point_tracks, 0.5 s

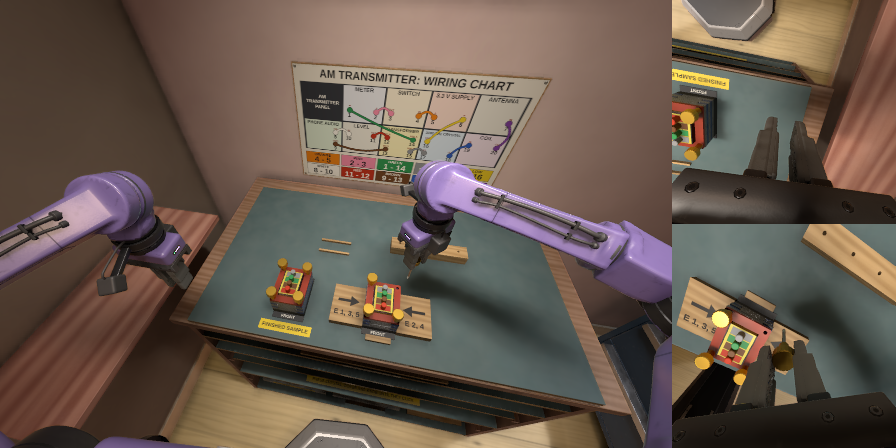R 176 78 588, 1 67 74, 87 -37 32, 23. L -310 108 523, 0 67 74, -98 -14 13, 17. Base. Head 5 48. Camera 662, 0 -67 -74
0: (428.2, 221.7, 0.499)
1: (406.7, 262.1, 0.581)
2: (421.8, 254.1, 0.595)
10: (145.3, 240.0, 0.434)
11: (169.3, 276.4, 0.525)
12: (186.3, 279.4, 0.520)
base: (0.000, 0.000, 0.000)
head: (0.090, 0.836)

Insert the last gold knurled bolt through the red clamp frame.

0: (416.0, 230.6, 0.491)
1: (400.3, 268.7, 0.576)
2: (406.6, 263.7, 0.584)
10: (145.3, 240.1, 0.433)
11: (169.4, 276.5, 0.525)
12: (186.3, 279.6, 0.520)
